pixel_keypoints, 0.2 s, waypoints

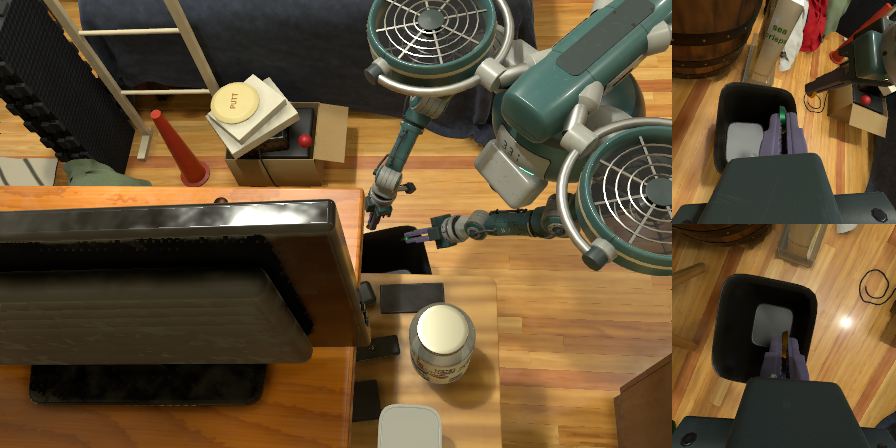R 102 1 1787, -13 51 85, -27 -85 46, 5. L 199 36 1694, -64 15 75, -22 -98 0, 5. Camera 2114, -12 -42 -90

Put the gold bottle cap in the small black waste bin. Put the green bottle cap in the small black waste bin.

R544471512536507513535500510 L607515513572519512574528512
